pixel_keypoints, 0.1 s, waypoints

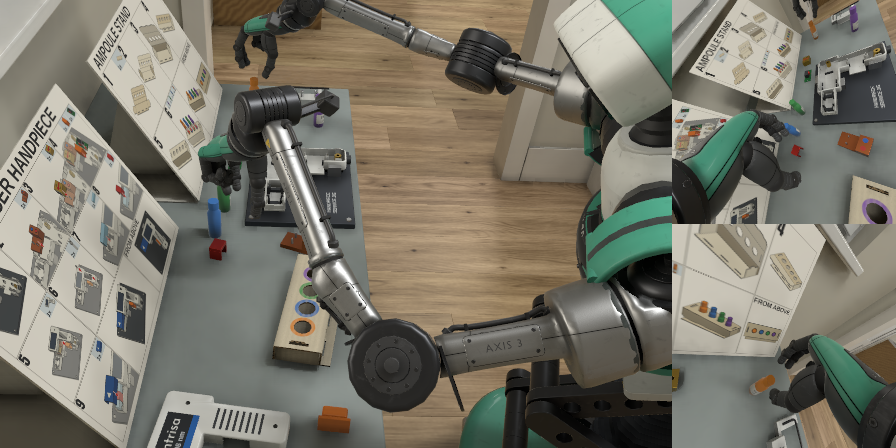R -170 -332 1388, -19 71 68, -83 -49 28, 40, tips 15 19 125, 24 74 125, 6 75 126, -10 41 66, -21 39 60. L -137 -41 972, -4 79 61, 57 52 -63, 58, tips 15 -10 125, 23 -83 126, 6 -81 125, -10 -40 67, -21 -39 59. Base. Camera 723, 6 -78 -63

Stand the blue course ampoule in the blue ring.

R425186501430273500408255500t500500500i500500500m500500500r500500500l501500500 L383328538400445545375416531t500495500i500506500m500507500r500500499l500500500 B500500500
